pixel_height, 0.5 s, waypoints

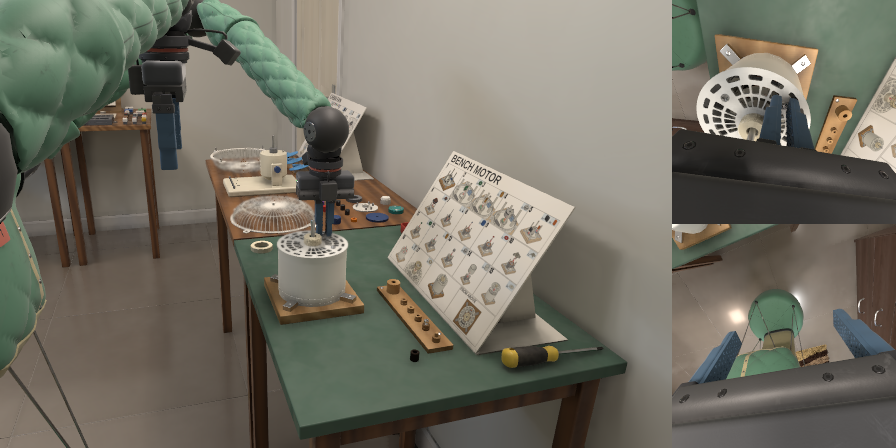R -224 171 732, 0 100 0, 22 0 -98, 110. L -14 401 1029, 0 100 0, 98 0 20, 8. Camera 540, 1 35 94, 100 -3 0

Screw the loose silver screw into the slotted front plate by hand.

R171149368500500500500 L323229139500629500492
